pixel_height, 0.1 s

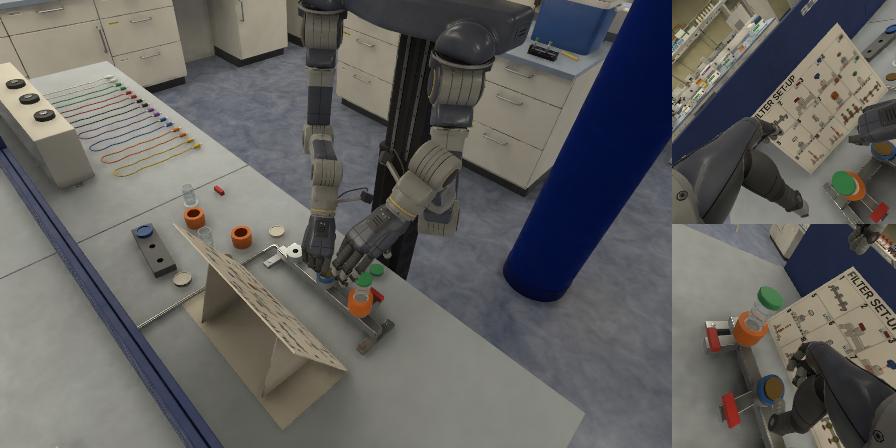R 7 784 679, 0 100 0, -10 0 -100, 28, tips 16 17 107, 16 77 108, 6 44 74, -10 41 66, -21 39 59. L 79 603 536, 0 100 0, 88 0 48, 96, tips 15 12 123, 21 -106 124, 4 -106 125, -13 -107 122, -28 -104 102. Base. Camera 895, 3 68 73, 100 -4 0

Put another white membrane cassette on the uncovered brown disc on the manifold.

R324261132500500500500t500501500i500500500m500500500r500500500l500500500 L362262292500500500500 B500500500
